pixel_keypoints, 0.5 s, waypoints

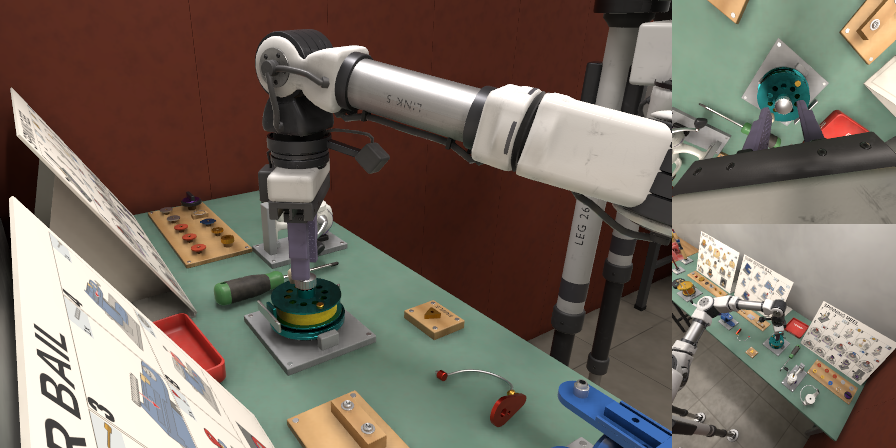R -37 43 618, 2 92 38, -15 38 -91, 36. Base. Camera 377, -2 -92 -38

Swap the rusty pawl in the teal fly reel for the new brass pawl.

R465426510476554509461586511 B500499500
